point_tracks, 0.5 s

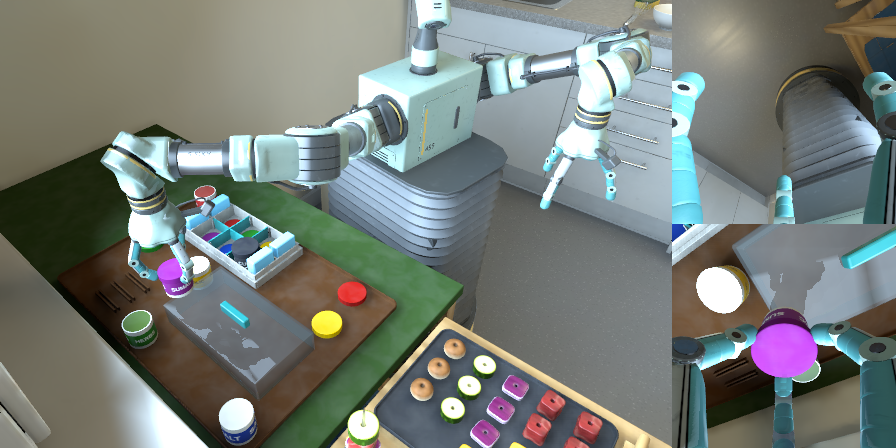R -305 83 917, 4 77 63, -16 63 -76, 53, tips 0 -35 146, 30 17 146, -30 16 146. L 486 -77 1027, 2 77 64, -77 42 -48, 142, tips 0 82 147, 71 -41 147, -71 -41 147. Base. Camera 1547, -2 -77 -63
0: (154.1, 217.5, 0.842)
1: (179.7, 254.4, 0.945)
2: (163.7, 281.7, 0.890)
3: (0.000, -0.035, 0.146)
4: (0.030, 0.017, 0.146)
5: (-0.030, 0.016, 0.146)
10: (584.1, 135.2, 0.951)
11: (545.2, 201.4, 0.988)
12: (587.1, 171.7, 1.066)
13: (0.000, 0.082, 0.147)
14: (0.071, -0.041, 0.147)
15: (-0.071, -0.041, 0.147)
base: (0.000, 0.000, 0.000)

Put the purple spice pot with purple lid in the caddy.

0: (177.5, 170.7, 0.955)
1: (197.0, 209.9, 1.053)
2: (186.5, 227.3, 1.009)
3: (0.000, -0.023, 0.143)
4: (0.017, 0.010, 0.142)
5: (-0.018, 0.010, 0.142)
10: (584.2, 135.4, 0.950)
11: (545.2, 201.6, 0.988)
12: (587.2, 171.8, 1.066)
